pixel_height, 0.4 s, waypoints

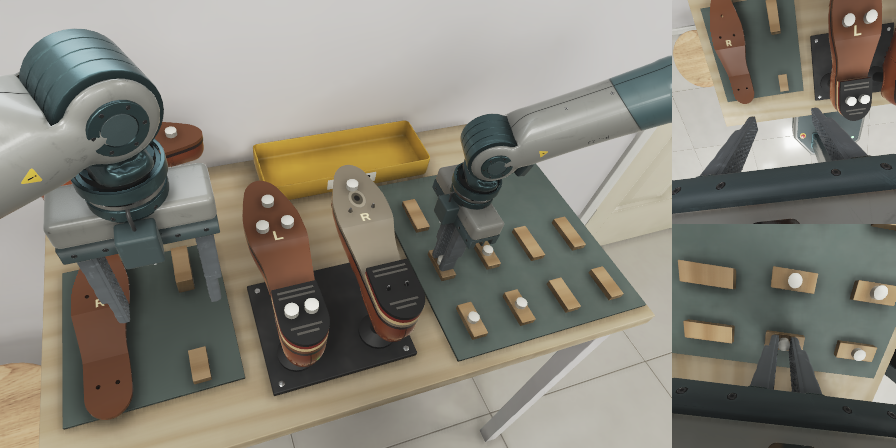R 241 704 501, 0 100 0, 31 0 -95, 17. L -144 478 273, 1 100 0, 95 -1 31, 83. Base. Camera 736, 6 78 62, 100 -7 0

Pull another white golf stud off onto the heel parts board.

R443256034500500500513 L167296257 B500500500
